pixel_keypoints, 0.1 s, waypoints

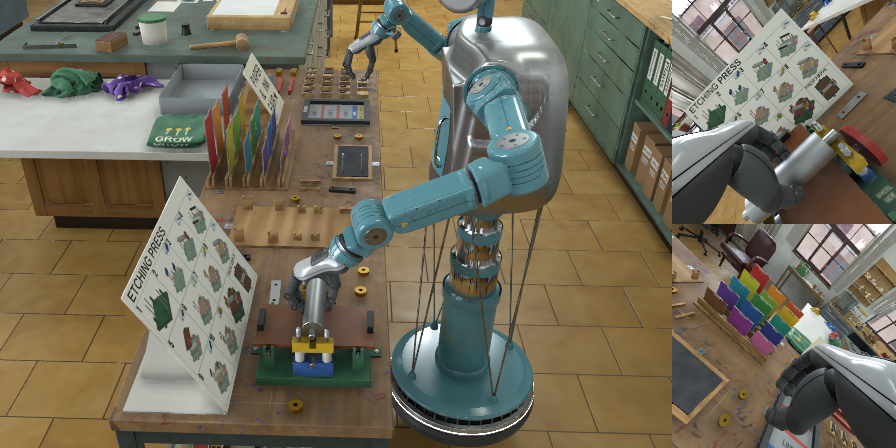R 75 -465 2133, 0 85 53, -100 -2 4, 27, tips 14 26 124, 21 68 125, 4 68 125. L -41 155 1324, 0 85 52, 100 2 -3, 34, tips 15 -22 124, 23 -71 126, 6 -71 125. Base. Camera 949, 0 -85 -53

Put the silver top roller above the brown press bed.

R524219500532276500514276500t500500500i500500500m500500500 L477545501487621501468621501t502472491i498516496m500515495
